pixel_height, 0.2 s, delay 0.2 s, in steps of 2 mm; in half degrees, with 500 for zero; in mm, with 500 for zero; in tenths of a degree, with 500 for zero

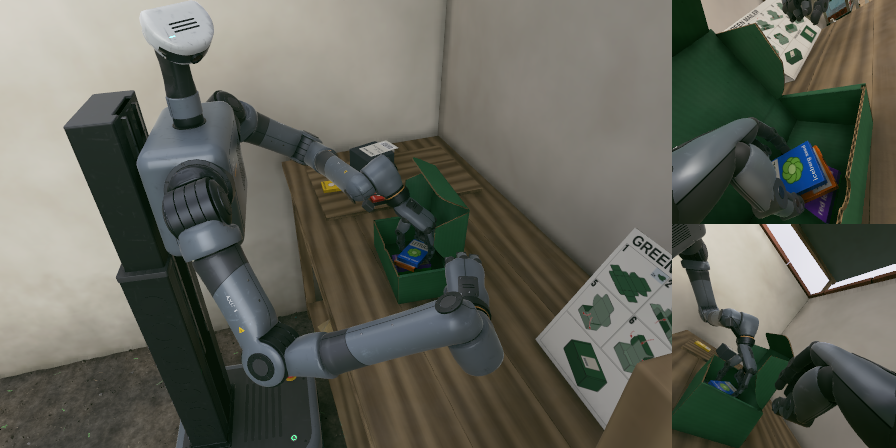R 196 626 691, 12 66 74, 9 -75 65, 10, tips 16 34 124, 25 60 125, 6 60 124, -14 61 121. L 161 738 926, 1 100 1, -89 0 46, 39, tips 16 -8 124, 27 -81 125, 6 -45 65, -13 -42 58. Base. Camera 1613, -4 57 82, 100 6 0

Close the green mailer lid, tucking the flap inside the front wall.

R452276494500500500501t500500500i500500500m500500500r500500500 L416248438500500500512t501507500i501490500m500500507r500502506 B500500500
